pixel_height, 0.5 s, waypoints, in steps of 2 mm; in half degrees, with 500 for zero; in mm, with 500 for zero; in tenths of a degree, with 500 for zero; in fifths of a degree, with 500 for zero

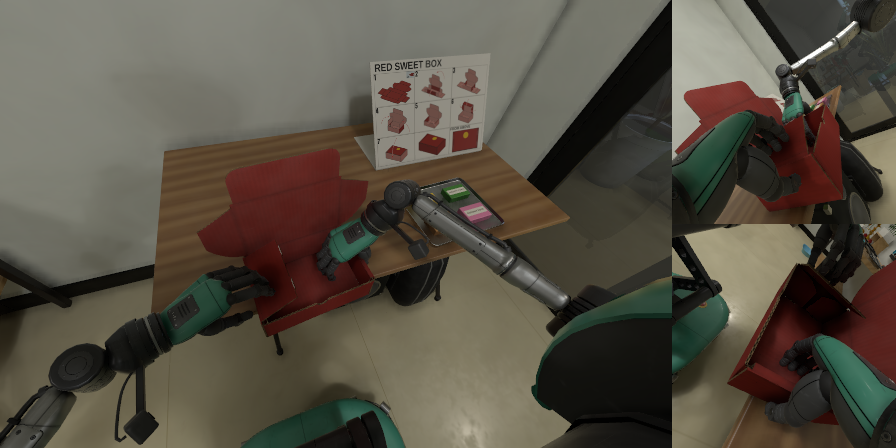R 54 527 299, 4 100 3, -94 4 -34, 54, tips 15 13 125, 21 81 126, 4 83 125, -13 82 121, -27 84 109. L -117 463 190, 53 74 41, -56 67 -49, 45, tips 15 -18 124, 22 -82 126, 4 -75 125, -12 -76 122, -27 -78 109. Base. Head -20 41. Camera 1246, 4 77 63, 100 -6 0

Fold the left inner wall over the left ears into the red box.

R345271356501500498502t500501500i500506500m500499500r500499500l500501500 L260299378485525530498t500500500i499506500m500499501r500500500l500500500 B500500500
